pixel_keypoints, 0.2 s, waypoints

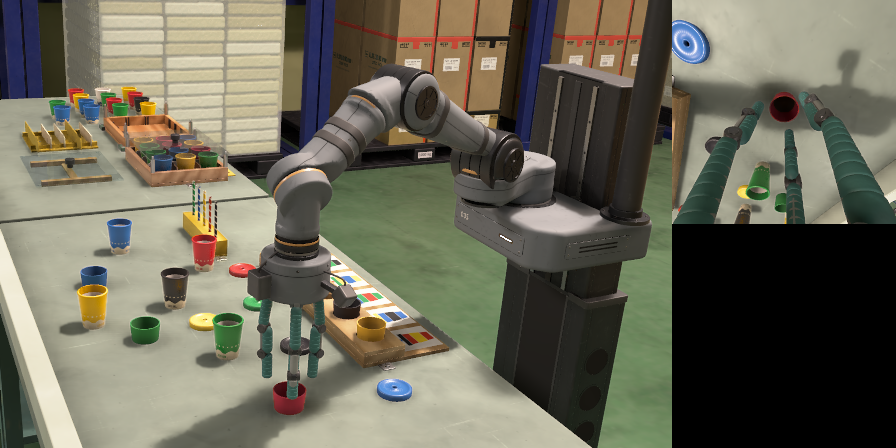R -68 226 1281, -6 94 34, 11 34 -93, 63. Base. Camera 706, 6 -94 -34

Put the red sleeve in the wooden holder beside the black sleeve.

R456637506451723506455766506
